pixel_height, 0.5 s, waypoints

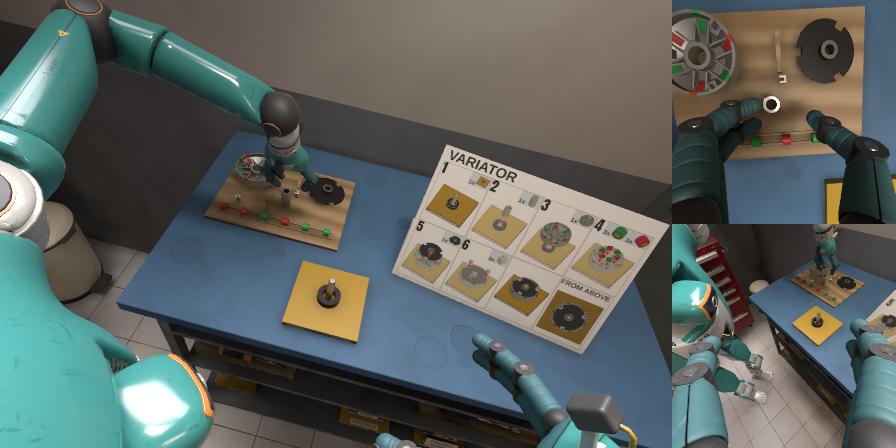R 155 358 111, -57 50 65, 77 5 63, 126, tips 0 -75 146, 12 74 147, -12 74 147. L -20 587 628, 11 94 31, 95 -1 -32, 45, tips 0 32 145, 12 -31 147, -12 -31 147. Base. Camera 687, 10 75 66, 99 -14 0

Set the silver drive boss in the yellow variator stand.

R444394330500500500500 L288183089501499500498t500499500i500502500m500502500 B500500500
